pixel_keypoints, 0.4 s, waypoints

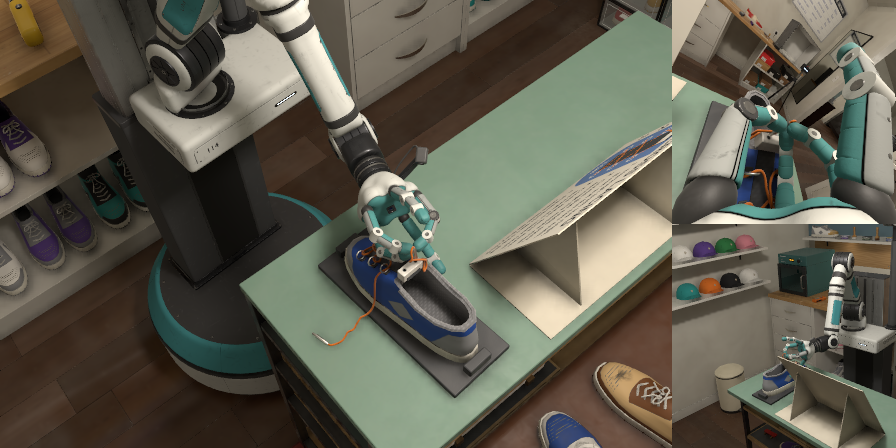R 123 44 1124, 37 77 -53, -89 45 2, 3, tips 0 -8 133, 89 -29 145, 8 7 134, -3 9 134, -90 -29 145. Base. Camera 1114, -8 -58 -81

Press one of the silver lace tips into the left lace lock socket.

R546453498582535498572543498t500515486i500500500m487488487r506486486l500500500 B500500500
